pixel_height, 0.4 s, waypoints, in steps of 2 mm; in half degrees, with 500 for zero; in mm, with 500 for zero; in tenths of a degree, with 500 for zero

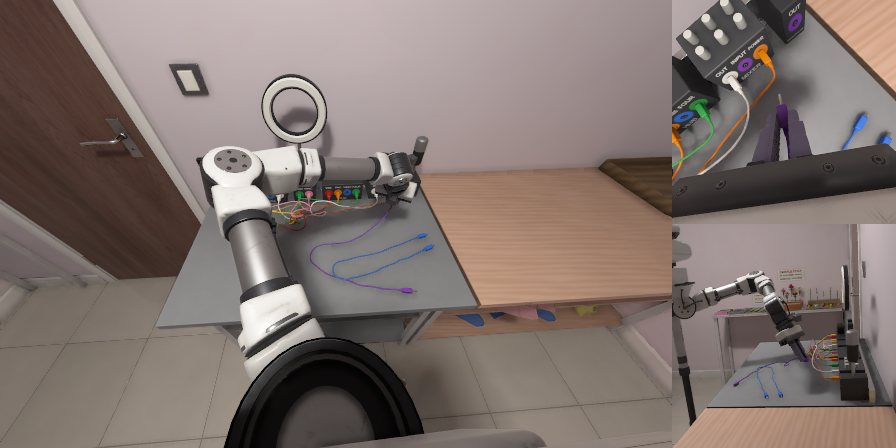R 196 501 567, 22 85 48, 91 0 -41, 12. Base. Camera 1412, 0 74 67, 100 0 0

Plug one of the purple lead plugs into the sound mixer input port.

R389194442501464500488 B500500500
